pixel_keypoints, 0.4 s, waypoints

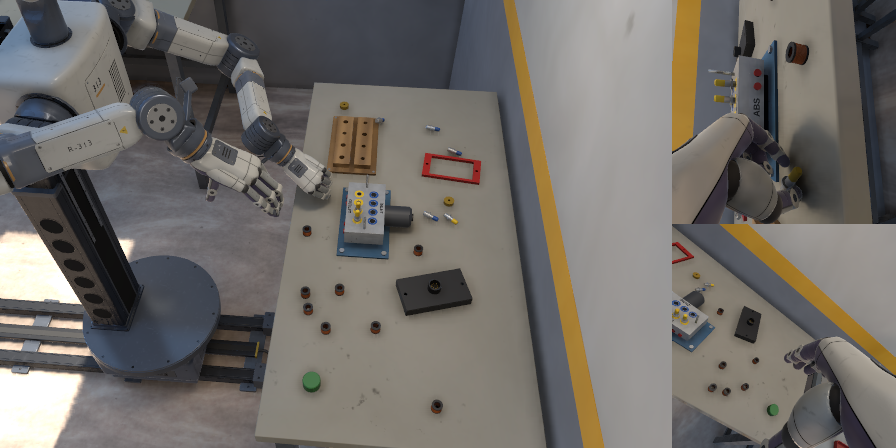R -161 -45 1036, 0 63 77, 100 6 -5, 96, tips 15 -12 123, 21 106 124, 4 106 125, -13 107 122, -28 104 102. L -35 -87 1534, 48 25 84, -59 -62 52, 12, tips 14 -27 124, 15 -66 126, 6 -43 74, -10 -40 65, -21 -39 59. Base. Camera 1144, 0 -63 -77

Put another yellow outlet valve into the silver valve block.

R399385500 L453446509483446500488454503t501500500i500499500m500500500r500500500l499500500
